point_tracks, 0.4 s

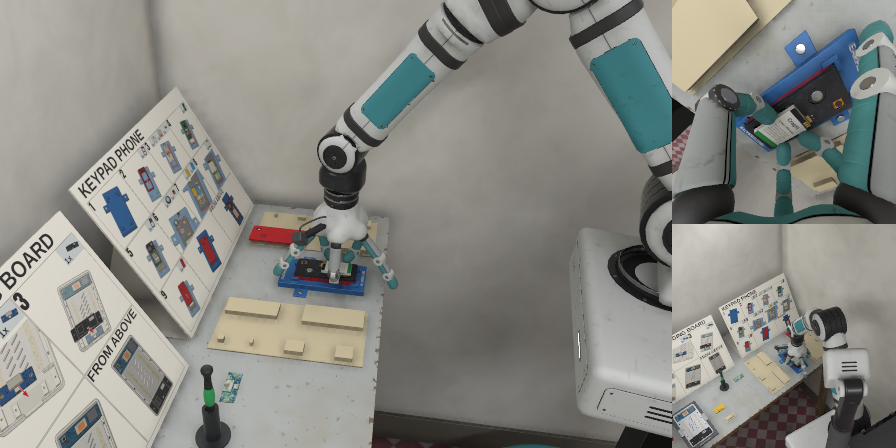R 2 82 1069, -4 82 57, 13 -57 81, 35, tips 0 -27 132, 104 -34 137, 15 20 133, -15 20 133, -104 -34 136. Camera 1439, 5 -84 -55
0: (339.2, 213.9, 1.000)
1: (334.3, 276.9, 1.046)
2: (338.1, 258.1, 1.091)
3: (0.000, -0.027, 0.132)
4: (0.104, -0.034, 0.137)
5: (0.015, 0.020, 0.133)
6: (-0.015, 0.020, 0.133)
7: (-0.104, -0.034, 0.136)

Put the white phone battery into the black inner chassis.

0: (339.3, 214.6, 1.001)
1: (334.8, 278.0, 1.046)
2: (338.6, 258.8, 1.093)
3: (0.000, -0.028, 0.132)
5: (0.015, 0.021, 0.133)
6: (-0.015, 0.021, 0.133)
